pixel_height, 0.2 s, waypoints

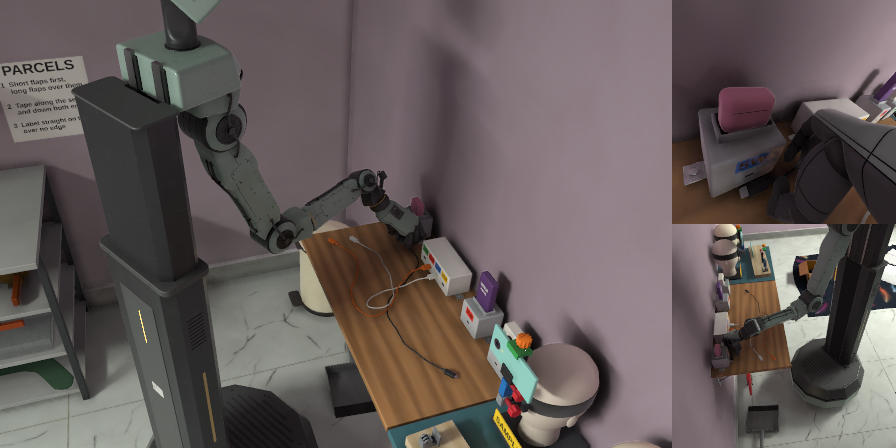R 246 1227 1550, 15 97 21, 85 -2 -53, 13, tips 22 34 129, 23 79 131, 8 53 90, -13 48 79. Base. Camera 1244, 1 60 80, 100 -2 0

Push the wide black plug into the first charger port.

R405244000500500500499t500500500i500500500m500500500r500499499 B500500500
